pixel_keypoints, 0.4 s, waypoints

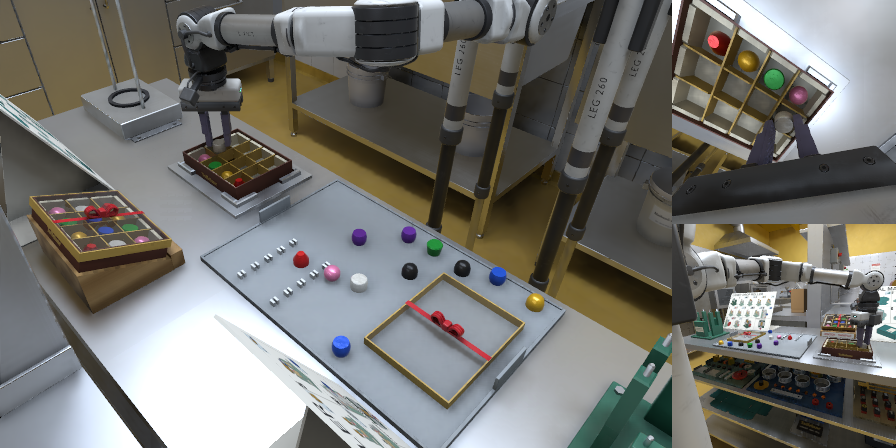R -238 -172 1070, 0 77 63, -100 0 -1, 26. Camera 604, 1 -77 -63

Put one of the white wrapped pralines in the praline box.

R374293502398375503368375503
